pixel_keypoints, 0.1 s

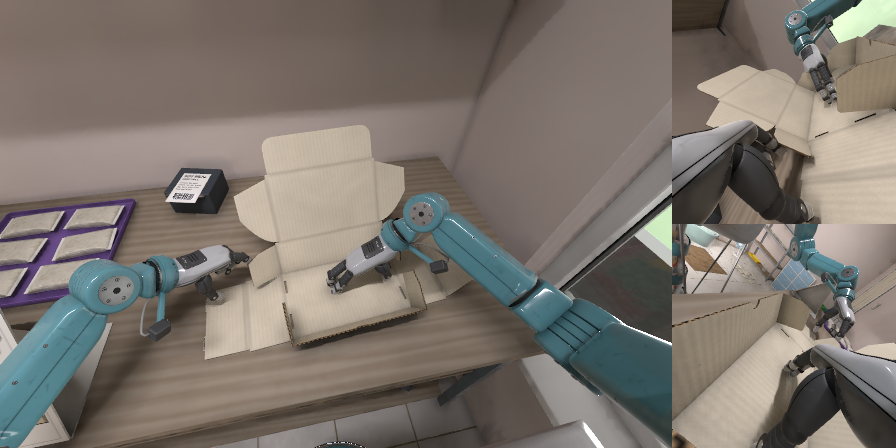R 53 129 615, -4 63 77, -97 15 -18, 96, tips 15 -13 122, 21 105 124, 4 106 125. L -212 114 586, 19 49 85, -64 72 -28, 49, tips 15 -3 124, 15 -90 126, 6 -44 74. Base. Head -11 48. Camera 556, 0 -67 -74

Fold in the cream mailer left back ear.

R529548521547585514500599518t499506501i500500500m499495502 L382539465396602456422559475t500499500i501499500m500500500 B500500500 E500500
